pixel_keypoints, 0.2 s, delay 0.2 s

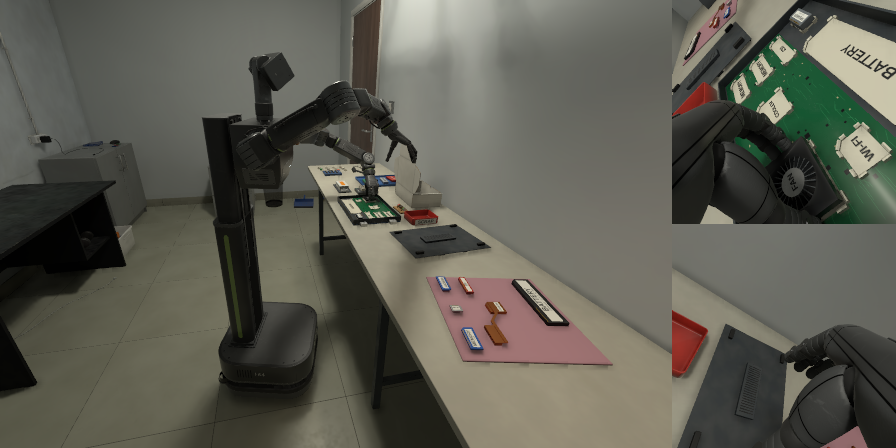R 250 -251 1189, -1 91 41, 100 3 -4, 81, tips 13 -10 103, 18 89 104, 3 90 105, -11 90 102, -24 88 86. L 177 -144 1639, -1 91 41, -22 -40 89, 55, tips 12 -3 105, 20 -71 105, 5 -70 105, -8 -36 47, -18 -35 43. Base. Camera 572, 1 -91 -41

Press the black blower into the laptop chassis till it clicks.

R566355500 L533429503530459499533464507t501480499i499508500m499512498r500501501l500500500 B500500500
